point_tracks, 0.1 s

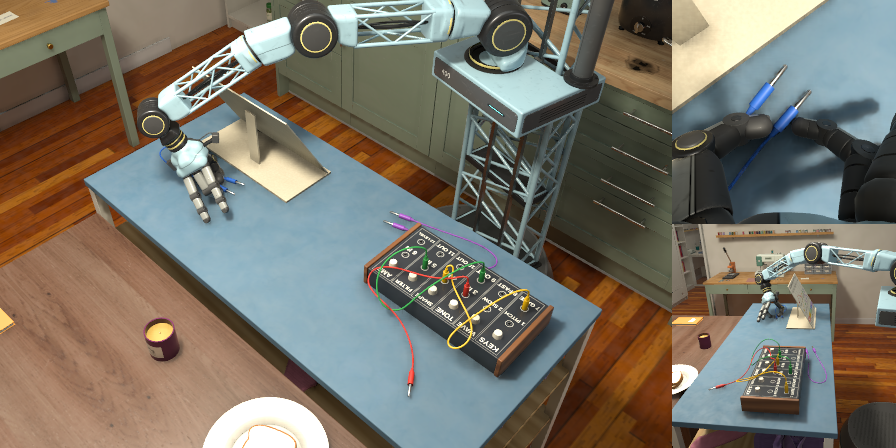R -321 -102 1977, 53 61 59, 7 66 -75, 21, tips 0 -25 158, 30 125 157, 0 18 160, -30 125 156. Base. Camera 1325, 0 -71 -70
0: (192.0, 157.8, 1.907)
1: (220.0, 182.1, 1.993)
2: (219.4, 191.1, 1.962)
3: (0.000, -0.025, 0.158)
4: (0.030, 0.125, 0.157)
5: (0.000, 0.018, 0.160)
6: (-0.030, 0.125, 0.156)
base: (0.000, 0.000, 0.000)

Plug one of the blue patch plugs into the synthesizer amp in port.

0: (192.0, 158.2, 1.907)
1: (220.0, 183.3, 1.990)
2: (219.4, 190.5, 1.966)
3: (0.000, -0.021, 0.157)
5: (0.000, 0.013, 0.160)
6: (-0.030, 0.124, 0.157)
